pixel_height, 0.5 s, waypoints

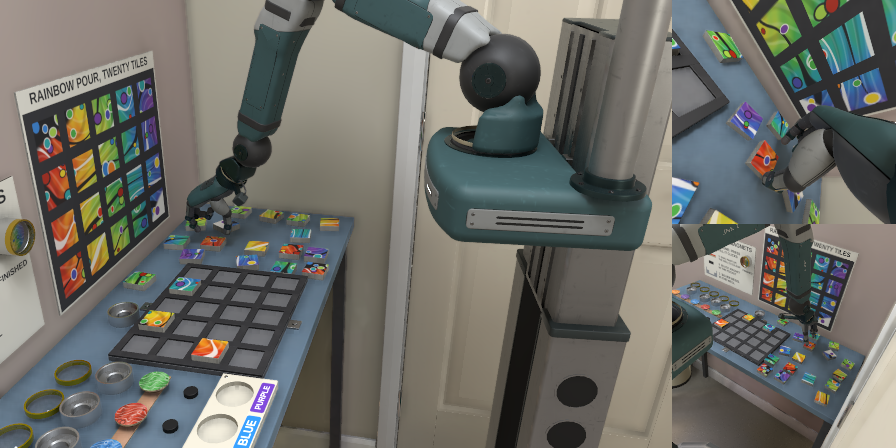R -261 546 1168, 5 96 28, -99 0 16, 33, tips 15 14 124, 15 79 125, 6 44 74. Base. Camera 593, 1 41 91, 100 -2 0

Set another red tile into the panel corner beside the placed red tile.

R212238019501500500499t500500500i500499500m500500500 B500500500
